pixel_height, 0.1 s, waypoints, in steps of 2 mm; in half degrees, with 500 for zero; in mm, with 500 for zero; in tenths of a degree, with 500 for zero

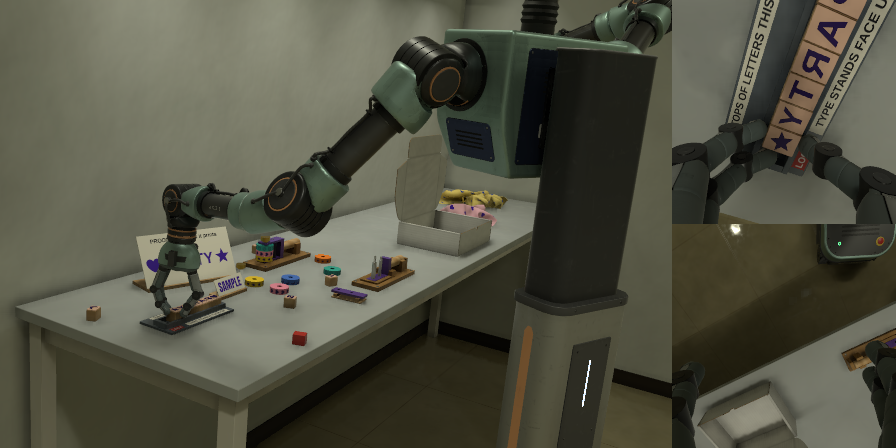R 529 188 1976, 0 100 0, -83 0 -56, 126, tips 0 -75 146, 12 74 147, -12 74 147. L -298 547 1473, -5 100 -4, 97 3 -25, 21, tips 0 21 146, 12 -22 147, -12 -13 144. Base. Camera 1346, 2 22 97, 100 -8 0

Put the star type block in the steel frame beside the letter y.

R524143579500500500500i500500500m500500500 L174299410500500500518t500508500i500495500m500485502 B500500500
